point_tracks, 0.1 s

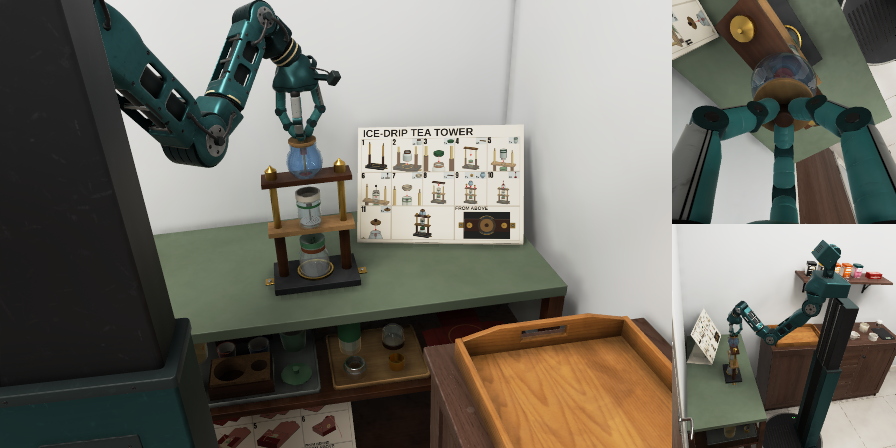R -73 -193 1168, 7 87 48, -87 29 -40, 11, tips 0 -14 152, 12 7 152, -12 7 152. Base. Camera 743, -7 -88 -47
0: (294.1, 73.9, 1.111)
1: (306.7, 129.6, 1.174)
2: (293.7, 132.8, 1.162)
3: (0.000, -0.014, 0.152)
4: (0.012, 0.007, 0.152)
5: (-0.012, 0.007, 0.152)
base: (0.000, 0.000, 0.000)

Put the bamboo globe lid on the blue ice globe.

0: (294.7, 75.1, 1.112)
1: (305.0, 131.2, 1.174)
2: (296.5, 133.3, 1.166)
3: (0.000, -0.007, 0.148)
4: (0.003, 0.001, 0.147)
5: (-0.003, 0.001, 0.147)
